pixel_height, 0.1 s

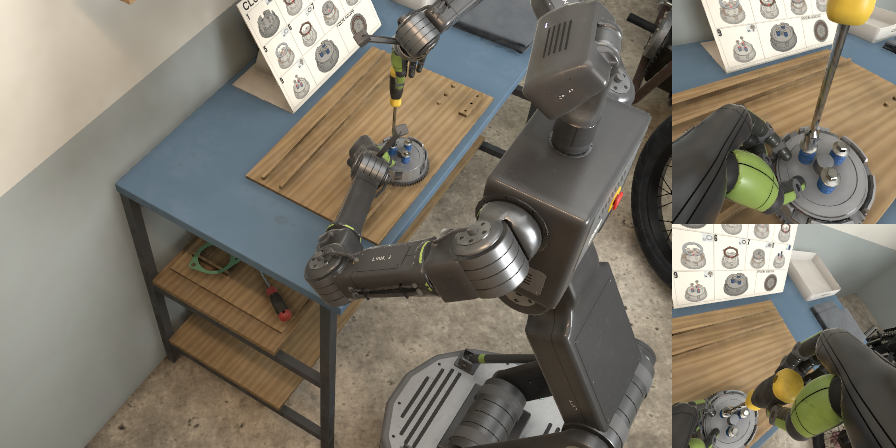R 144 1158 1329, -2 100 0, 2 0 100, 25, tips 14 27 124, 21 69 125, 3 65 125, -13 61 122, -28 64 110. L 129 1377 1306, 51 76 40, 61 1 -80, 10, tips 19 -28 124, 17 -63 124, 7 -44 73, -10 -41 65, -21 -39 59. Base. Camera 1434, 1 78 63, 100 -1 0

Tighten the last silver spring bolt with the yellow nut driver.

R398077275500553499487t500501500i500499500m500500500r500500500l500500500 L384161046498500501503t497501500i499496501m500500500r500500499l500500500 B500500500
